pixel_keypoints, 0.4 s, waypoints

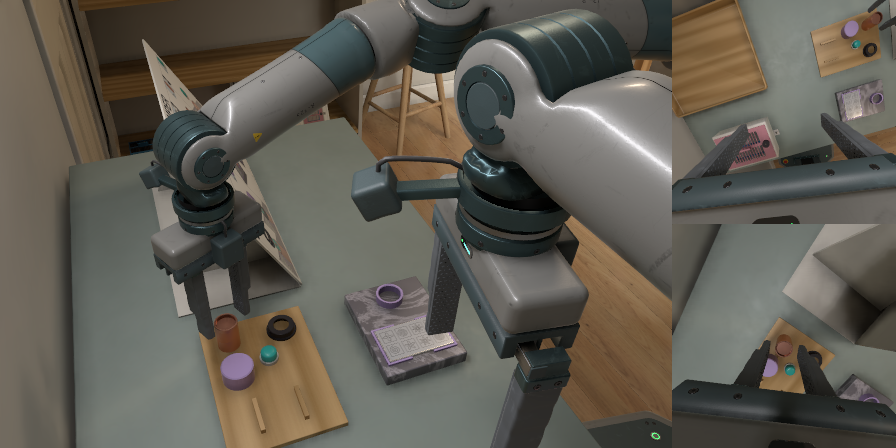R -150 123 791, 0 78 63, 70 -45 56, 48. L 106 129 473, 0 78 63, -19 -62 76, 128. Camera 658, 0 -78 -63

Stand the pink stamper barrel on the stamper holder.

R377550513 L656578500
